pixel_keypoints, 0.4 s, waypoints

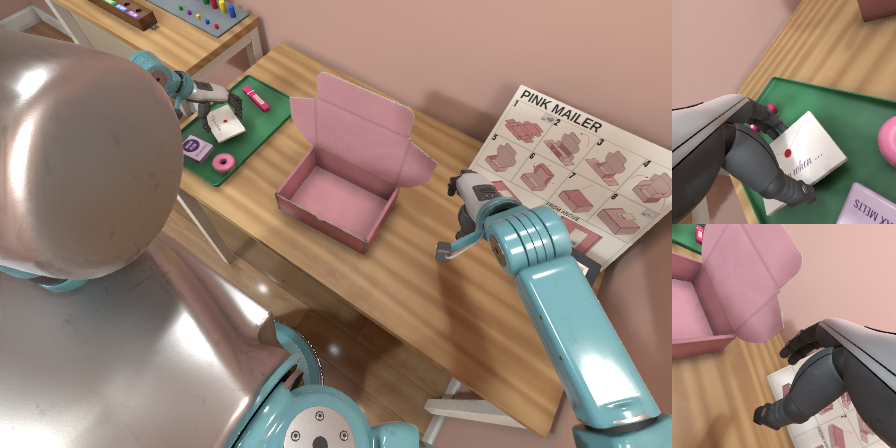R 220 -20 615, 7 31 95, 0 -95 31, 71, tips 15 4 124, 21 89 125, 4 90 125. L -308 -280 931, -2 45 89, -83 50 -27, 76, tips 15 -2 125, 21 -92 126, 4 -93 125. Base. Camera 1553, 2 -45 -89

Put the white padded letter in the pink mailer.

R642441500623520499618445501t500500500i500500500m500500500 L371281477371346481399328478t500491500i500507500m500504500 B500500500
